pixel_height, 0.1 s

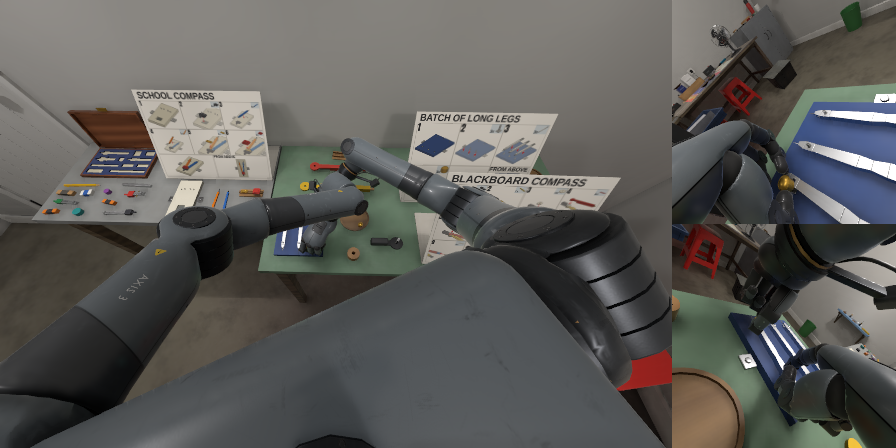R -22 675 434, -13 99 -8, -85 -15 -50, 0, tips 35 77 94, 30 110 121, 6 40 65, -13 37 60. L -67 672 290, 0 100 0, 57 0 82, 9, tips 17 -29 107, 25 -64 109, 6 -44 75, -13 -40 66. Base. Head -24 61. Camera 696, 0 88 48, 100 0 0

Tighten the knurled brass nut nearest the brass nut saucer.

R329207017501500499501t500500500i501496502m500500500r500500500 L315243024500504500501i500500500m500500500r500500499 B500500500
